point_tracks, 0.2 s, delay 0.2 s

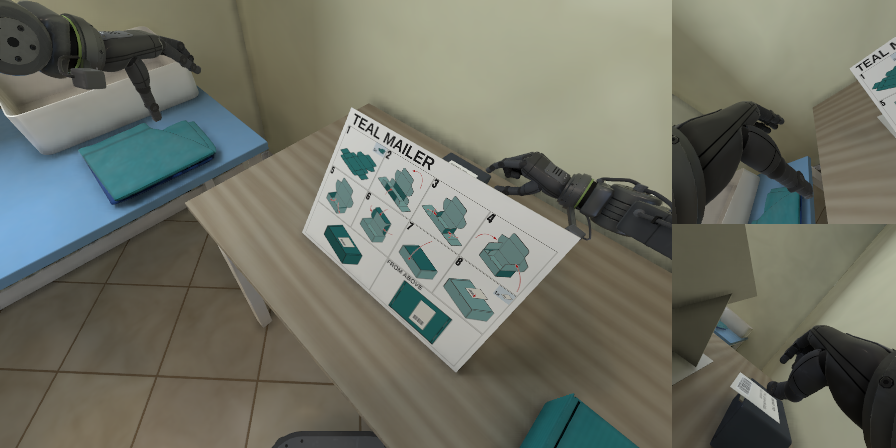R 319 -90 628, -54 2 84, -50 -81 -29, 19, tips 13 17 104, 13 60 106, 5 37 62, -8 34 56, -17 33 50. L -250 -208 489, 17 34 92, -47 85 -23, 81, tips 13 11 103, 18 -88 105, 4 -89 105, -11 -90 102, -23 -88 86. Base. Head 0 52. Camera 1401, 0 -61 -79
0: (564.0, 167.4, 0.527)
1: (498.2, 186.1, 0.634)
2: (491.4, 169.5, 0.623)
3: (0.013, 0.017, 0.104)
4: (0.013, 0.060, 0.106)
5: (0.005, 0.037, 0.062)
6: (-0.008, 0.034, 0.056)
7: (-0.017, 0.033, 0.050)
10: (110.2, 15.2, 0.378)
11: (154.6, 113.9, 0.478)
12: (192.6, 65.0, 0.501)
13: (0.013, 0.011, 0.103)
14: (0.018, -0.088, 0.105)
15: (0.004, -0.089, 0.105)
16: (-0.011, -0.090, 0.102)
17: (-0.023, -0.088, 0.086)
base: (0.000, 0.000, 0.000)
head: (0.000, 0.906)

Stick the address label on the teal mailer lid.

0: (530.1, 202.3, 0.587)
1: (472.6, 209.1, 0.692)
2: (467.7, 194.1, 0.677)
4: (0.012, 0.061, 0.106)
7: (-0.017, 0.033, 0.051)
10: (110.0, 15.2, 0.378)
11: (154.6, 113.9, 0.478)
12: (192.5, 64.9, 0.501)
13: (0.013, 0.010, 0.103)
14: (0.018, -0.089, 0.104)
